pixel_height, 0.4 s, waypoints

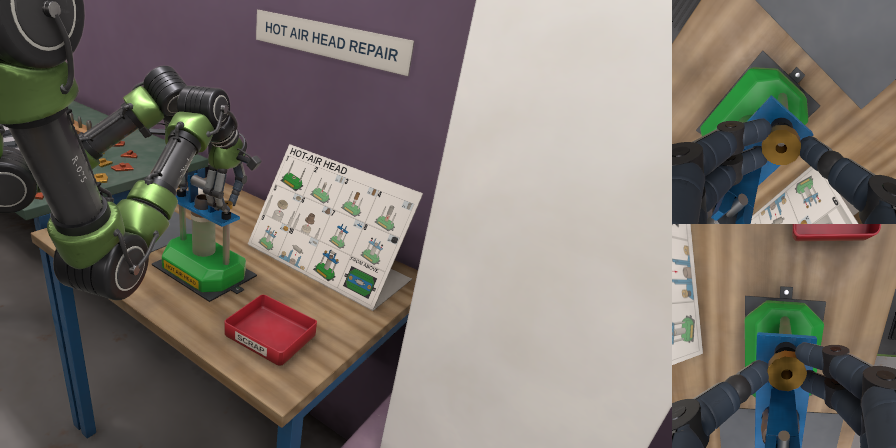R -187 492 998, 0 100 0, -46 0 -89, 19, tips 0 -18 145, 12 17 146, -12 18 146. L -311 491 1091, 0 100 0, -1 0 100, 20, tips 0 19 145, 12 -18 146, -12 -19 147. Base. Camera 706, 5 46 89, 99 -10 0

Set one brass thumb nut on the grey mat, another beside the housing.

R226191241500512500486t500508497i500493498m500492498 L178168241500501500485t500495498i500504499m500507498 B500500500
